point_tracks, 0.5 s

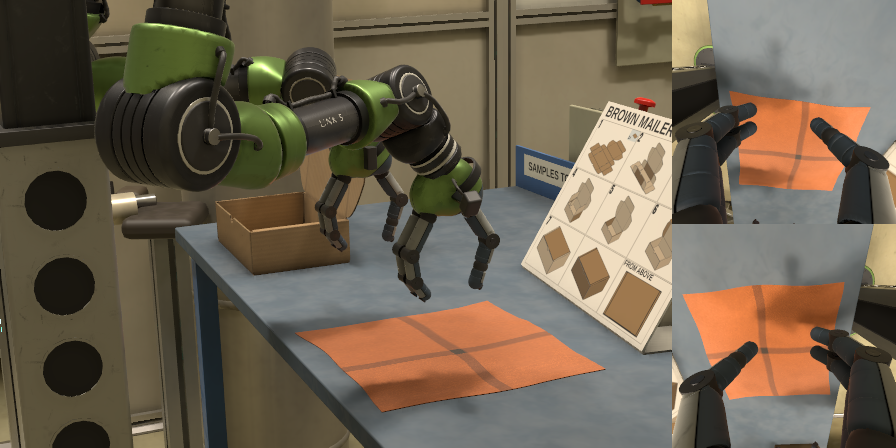R 136 70 1361, 4 97 25, -93 13 -35, 58, tips 0 -38 146, 12 37 146, -12 37 146. L 39 15 1589, 4 97 25, 93 -13 35, 59, tips 0 38 146, 12 -38 146, -12 -38 146. Base. Camera 536, -4 -97 -25
0: (445.6, 184.0, 1.331)
1: (475.1, 275.8, 1.375)
2: (417.8, 285.0, 1.347)
3: (0.000, -0.038, 0.146)
4: (0.012, 0.037, 0.146)
5: (-0.012, 0.037, 0.146)
10: (359.3, 150.5, 1.558)
11: (387.6, 229.9, 1.603)
12: (336.6, 237.4, 1.575)
13: (0.000, 0.038, 0.146)
14: (0.012, -0.038, 0.146)
15: (-0.012, -0.038, 0.146)
base: (0.000, 0.000, 0.000)

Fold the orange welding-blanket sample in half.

0: (445.1, 183.6, 1.333)
1: (474.8, 275.3, 1.376)
2: (417.3, 284.6, 1.349)
4: (0.012, 0.037, 0.147)
10: (358.9, 150.5, 1.560)
11: (387.5, 229.9, 1.604)
12: (336.0, 237.4, 1.576)
14: (0.012, -0.038, 0.147)
15: (-0.012, -0.038, 0.147)
base: (0.000, -0.043, 0.001)
